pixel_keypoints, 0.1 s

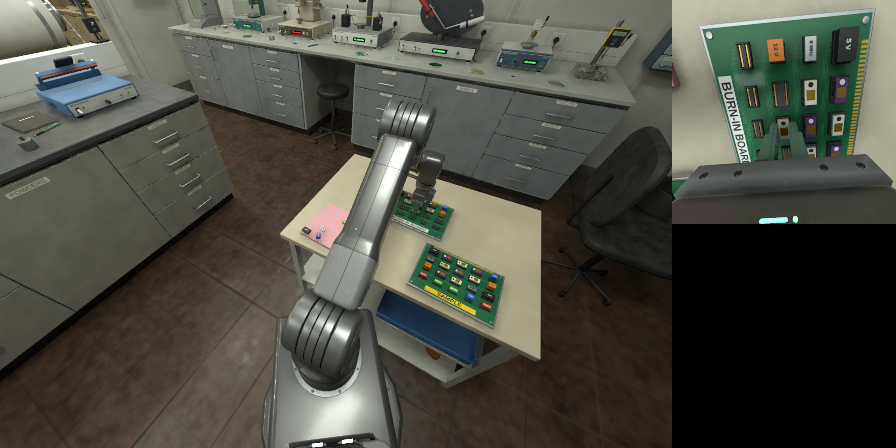R 330 -60 995, 0 66 75, 53 -63 56, 14. Base. Camera 737, 0 -67 -75

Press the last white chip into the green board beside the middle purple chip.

R585446506577482509579477502 B500500500
